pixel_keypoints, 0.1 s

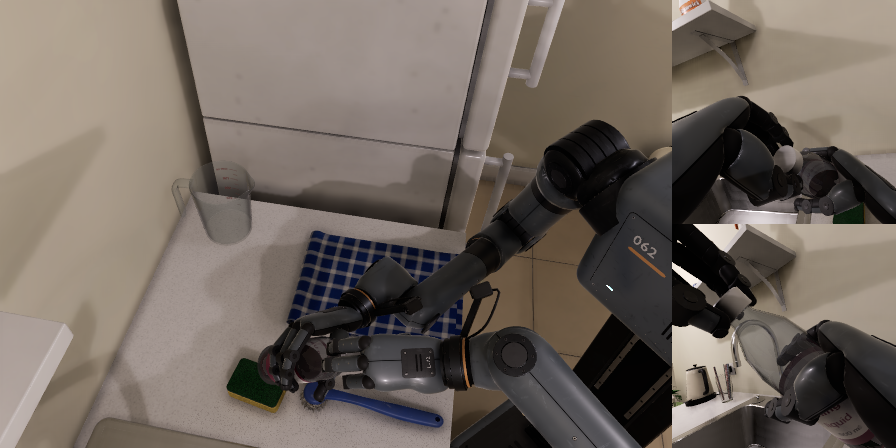R -43 233 872, -27 92 -30, -81 -38 -44, 34, tips 16 21 125, 27 83 126, 6 60 124, -15 74 120. L 18 178 805, -56 24 79, 83 11 55, 32, tips 17 -22 124, 26 -70 125, 6 -71 124, -13 -40 67. Camera 1021, 0 -63 -78

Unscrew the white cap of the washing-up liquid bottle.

R491619499480743496458732503t502518497i502492500m500496499r500500500 L571686500526696497500697502t500496500i500505500m500504500r500500500
